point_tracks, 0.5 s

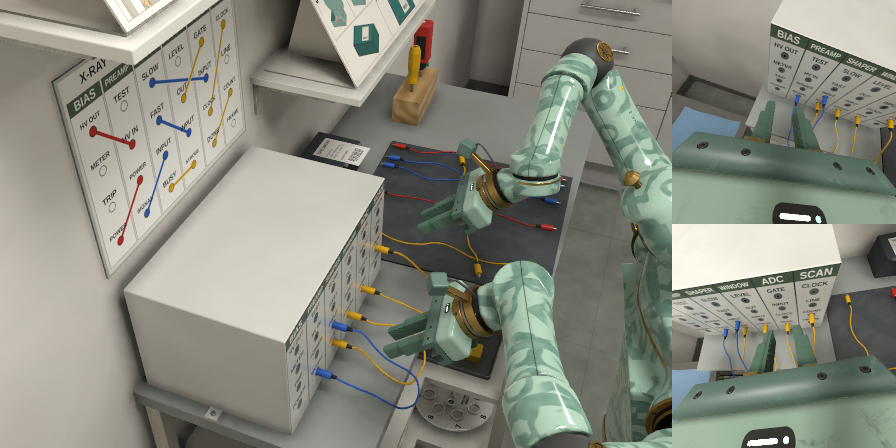R 159 -5 1273, -74 37 56, 25 -62 74, 26. L 87 170 1070, -75 37 56, 25 -62 74, 26. Base. Camera 1891, 0 -76 -65
0: (486.1, 193.2, 1.206)
1: (424.6, 228.5, 1.256)
2: (428.9, 212.1, 1.290)
10: (464.6, 315.6, 1.003)
11: (397.9, 328.7, 1.087)
12: (392.0, 352.0, 1.053)
base: (0.000, 0.000, 0.000)

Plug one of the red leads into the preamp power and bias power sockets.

0: (486.2, 193.3, 1.206)
1: (424.6, 228.6, 1.256)
2: (428.9, 212.2, 1.290)
10: (465.0, 315.8, 1.003)
11: (398.1, 329.0, 1.086)
12: (392.3, 352.3, 1.052)
base: (0.000, -0.016, -0.054)
